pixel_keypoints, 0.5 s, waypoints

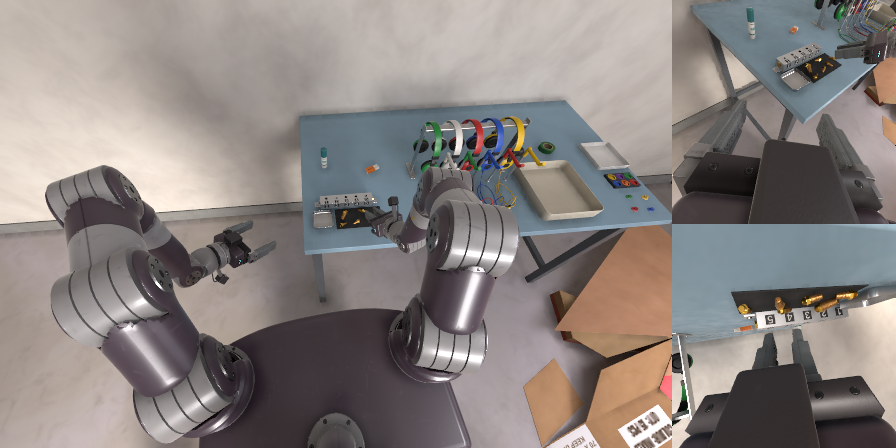R 127 -38 945, -37 -37 85, -90 37 -23, 23. L -226 35 796, 58 -33 74, 75 57 -33, 94. Camera 839, 0 -54 -84

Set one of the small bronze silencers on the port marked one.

R550510542538487537527494538 L388540500437533500411500500
